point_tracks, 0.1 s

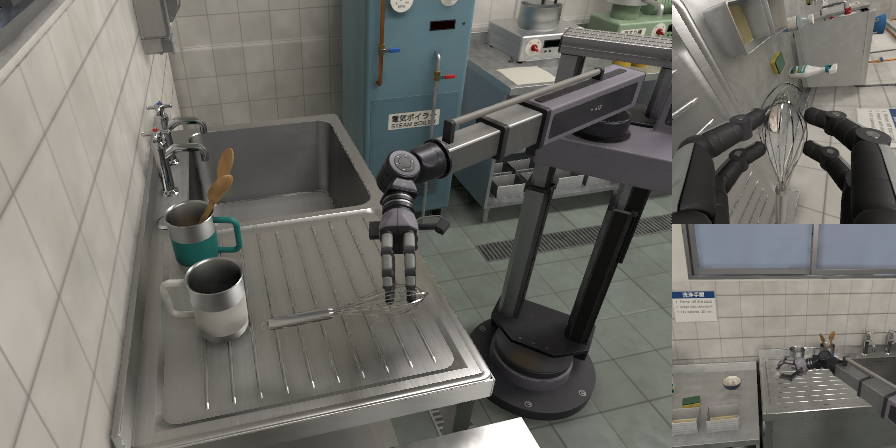R 106 110 855, -5 84 -54, -15 -54 -83, 35, tips 19 -24 146, 18 27 146, -18 26 146, -18 -27 146. Camera 736, -1 -82 -57
0: (397.7, 228.0, 0.919)
1: (399.3, 295.7, 0.877)
2: (397.9, 281.4, 0.832)
3: (0.019, -0.024, 0.146)
4: (0.018, 0.027, 0.146)
5: (-0.018, 0.026, 0.146)
6: (-0.018, -0.027, 0.146)

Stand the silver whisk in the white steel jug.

0: (384.2, 213.4, 0.926)
1: (385.4, 274.3, 0.863)
2: (381.9, 260.1, 0.833)
3: (0.019, -0.006, 0.139)
4: (0.018, -0.002, 0.135)
5: (-0.018, -0.001, 0.136)
6: (-0.018, 0.001, 0.135)
